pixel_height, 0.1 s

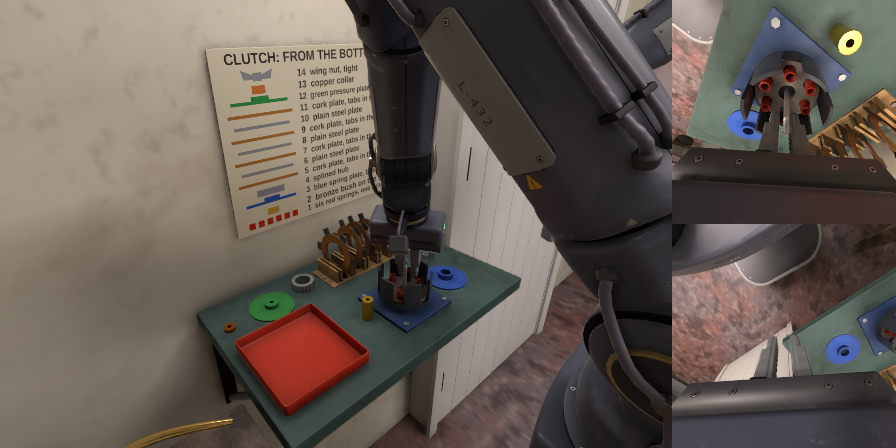R 338 275 517, 0 100 0, -99 0 -14, 15. L 113 352 546, 11 96 27, -93 0 37, 11. Base. Camera 408, -2 43 90, 100 4 0

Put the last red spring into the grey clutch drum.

R555231133 L407268054500500500489 B500500500
